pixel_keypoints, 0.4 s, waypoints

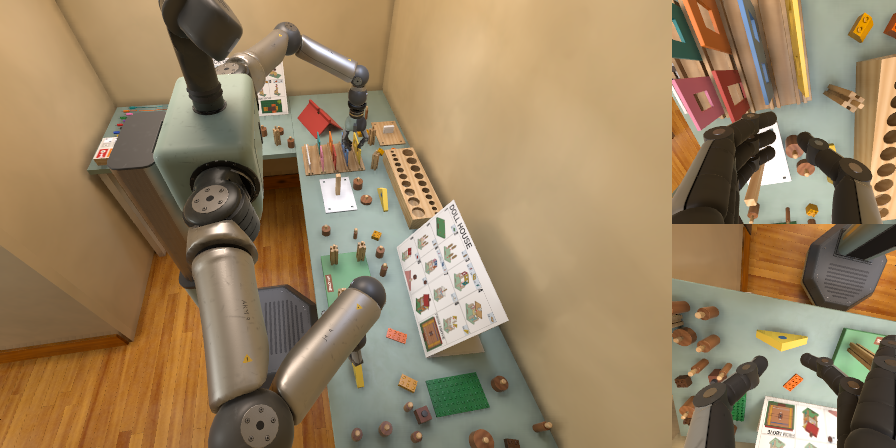R 30 319 834, -3 63 78, -41 -72 56, 37, tips 0 -28 145, 23 102 130, 0 27 147, -23 103 129. L 81 -353 1421, -2 64 77, 99 10 -6, 23, tips 0 24 144, 23 -17 146, 0 -17 146, -23 -17 146. Base. Camera 1035, 2 -63 -78

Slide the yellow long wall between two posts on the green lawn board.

R513655500516697498505663503t500500500i500501499m500501500 L522327548523362547517362544t500497501i500499501m500498501r500498501 B500500500
